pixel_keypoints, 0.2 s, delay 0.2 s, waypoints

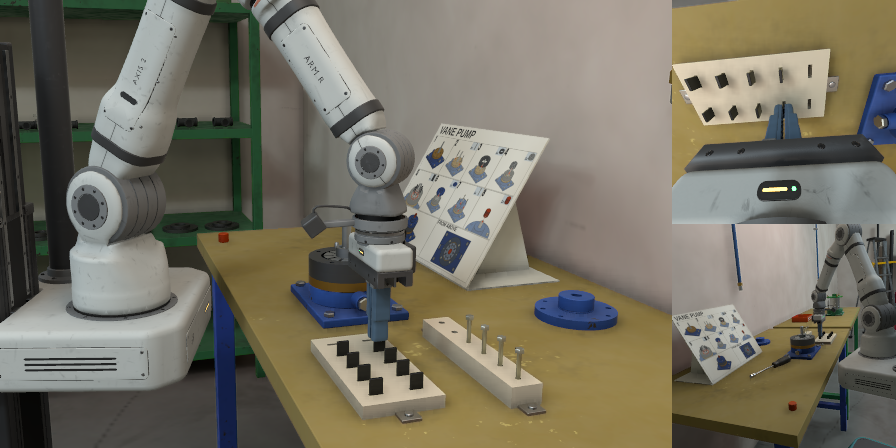R 55 138 923, -1 98 20, -30 -19 93, 3. Base. Camera 368, 0 -98 -20

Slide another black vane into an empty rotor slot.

R532450529534584530528579525 B500500500
